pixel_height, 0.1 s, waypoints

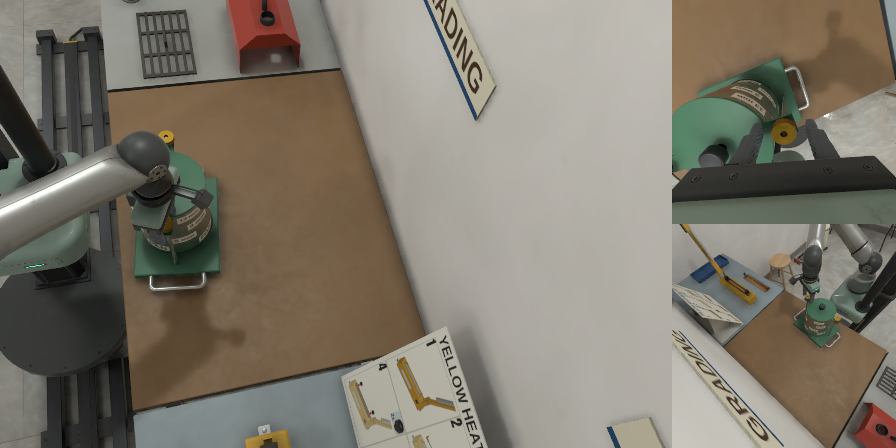R -199 937 466, -1 100 1, -16 1 -99, 55. Base. Camera 1149, 12 88 46, 99 -13 0

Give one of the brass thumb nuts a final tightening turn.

R159214243500499500500 B500500500
